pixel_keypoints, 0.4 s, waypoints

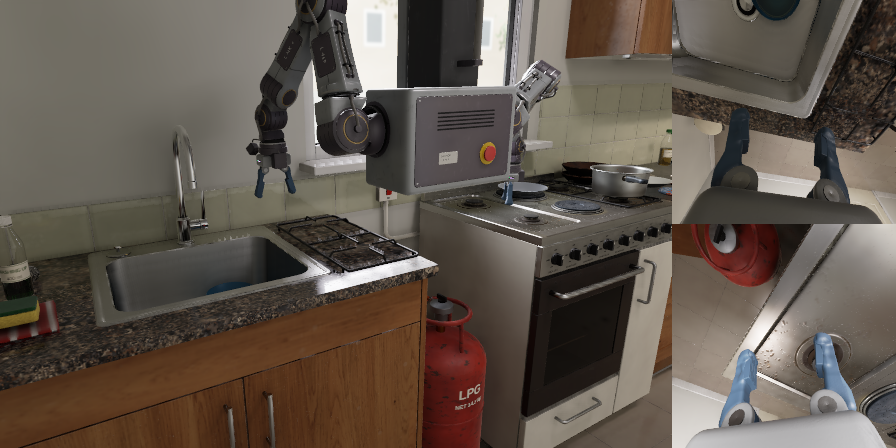R 578 -85 1570, 1 96 27, 19 -27 95, 63. L -149 -82 1145, 2 96 28, 87 -16 47, 72. Base. Camera 616, -2 -96 -28

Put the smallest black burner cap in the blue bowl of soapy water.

R698409523697465524692456523 L436376500456446500421453500 B500500500
